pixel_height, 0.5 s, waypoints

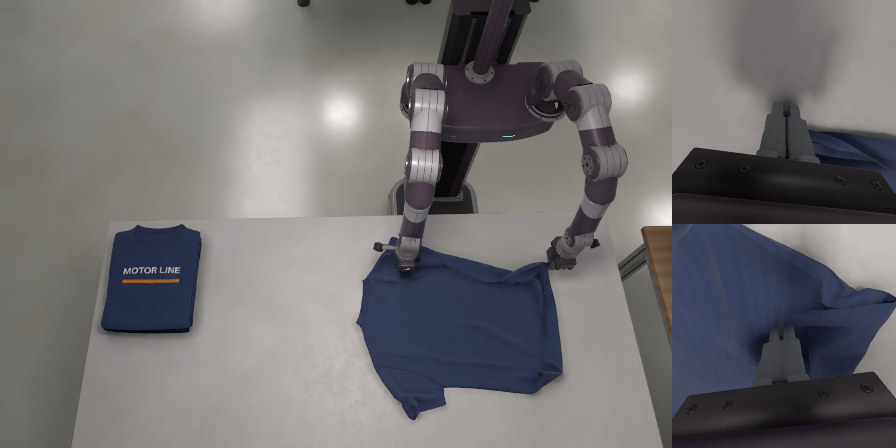R 204 1715 662, 0 100 1, -2 -1 100, 3. L 693 1715 668, 0 100 0, 1 0 -100, 6. Base. Camera 1732, -1 90 43, 100 1 0

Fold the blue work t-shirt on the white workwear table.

R404257050500501500497 L556258035500500500499 B500500500
